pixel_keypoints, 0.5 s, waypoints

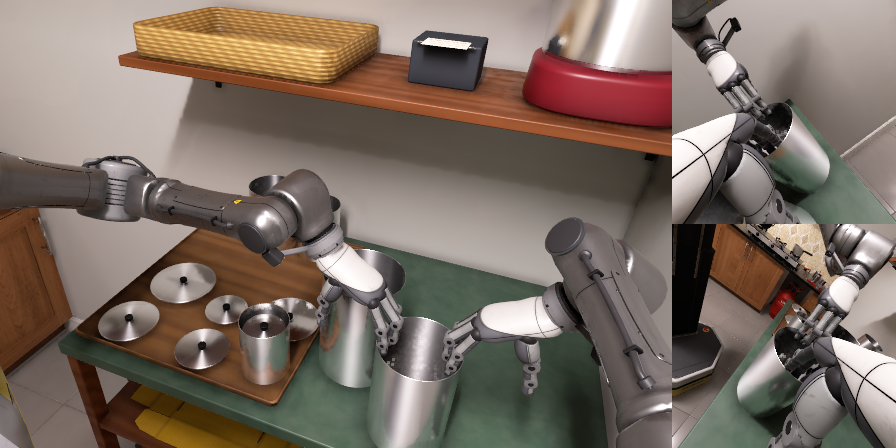R 223 223 700, -5 85 52, -92 -24 31, 93, tips 10 -3 134, 25 106 136, 7 105 136, -12 106 132. L 26 174 766, -5 85 52, -92 -25 31, 93, tips 10 4 134, 25 -106 135, 6 -106 135, -11 -106 131. Base. Camera 733, 5 -85 -52

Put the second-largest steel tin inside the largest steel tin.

R677638496696749496620711495t500500499m500500500 L515568505481643502539672507t500500500i501502500m500500500r500500500 B500500500
